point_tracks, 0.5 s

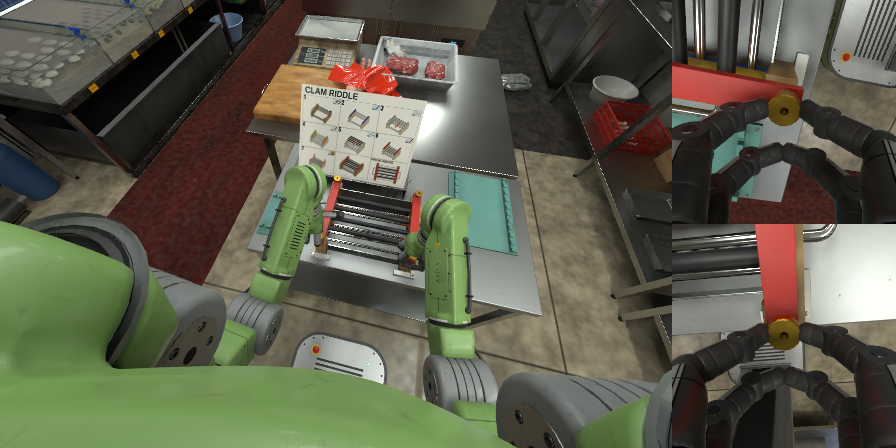R 225 110 721, 0 50 86, 96 24 -14, 18, tips 18 -17 146, 18 17 146, -18 5 141, -18 -5 141. L -69 36 764, 0 50 87, -7 86 -50, 19, tips 18 17 146, 18 -18 146, -18 -6 141, -18 4 141. Base. Head 13 60. Camera 801, 0 -50 -87
0: (424.3, 242.7, 0.617)
1: (405.1, 258.7, 0.724)
2: (418.1, 262.1, 0.718)
3: (0.018, -0.017, 0.146)
4: (0.018, 0.017, 0.146)
5: (-0.018, 0.005, 0.141)
6: (-0.018, -0.005, 0.141)
10: (309.5, 214.0, 0.660)
11: (312.3, 240.1, 0.754)
12: (313.7, 229.1, 0.773)
13: (0.018, 0.017, 0.146)
14: (0.018, -0.018, 0.146)
15: (-0.018, -0.006, 0.141)
16: (-0.018, 0.004, 0.141)
base: (0.000, 0.000, 0.000)
head: (0.228, 1.045)

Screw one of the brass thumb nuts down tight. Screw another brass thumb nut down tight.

0: (420.2, 240.4, 0.620)
1: (405.3, 255.4, 0.728)
2: (410.9, 261.2, 0.719)
3: (0.018, 0.009, 0.133)
4: (0.018, -0.021, 0.125)
5: (-0.018, -0.017, 0.128)
6: (-0.018, 0.018, 0.128)
10: (311.2, 210.6, 0.664)
11: (312.1, 234.0, 0.763)
12: (317.2, 228.8, 0.772)
13: (0.018, -0.010, 0.133)
14: (0.018, 0.019, 0.126)
15: (-0.018, 0.017, 0.128)
16: (-0.018, -0.019, 0.128)
head: (0.226, 1.042)
